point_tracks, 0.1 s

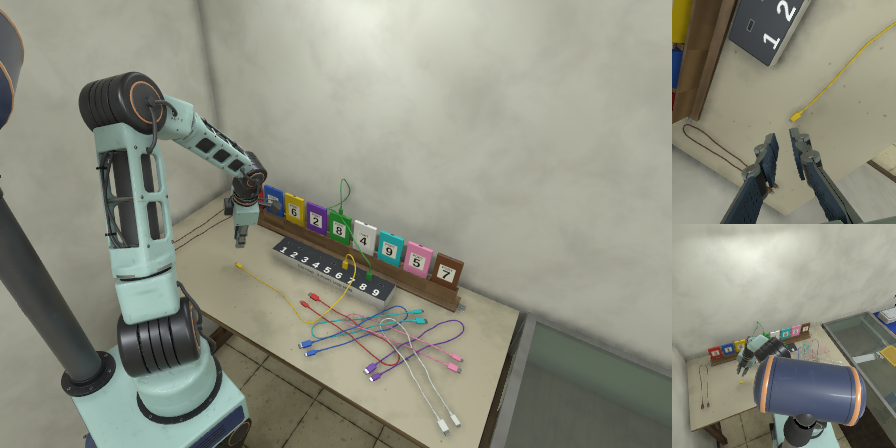R -279 42 1136, -27 60 75, 26 80 -55, 20. Base. Camera 865, 3 -78 -62
0: (242.3, 211.5, 1.046)
1: (237.8, 231.7, 1.147)
2: (239.5, 243.0, 1.125)
base: (0.000, 0.000, 0.000)

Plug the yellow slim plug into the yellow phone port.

0: (245.0, 215.6, 1.045)
1: (239.5, 233.5, 1.148)
2: (239.2, 245.2, 1.126)
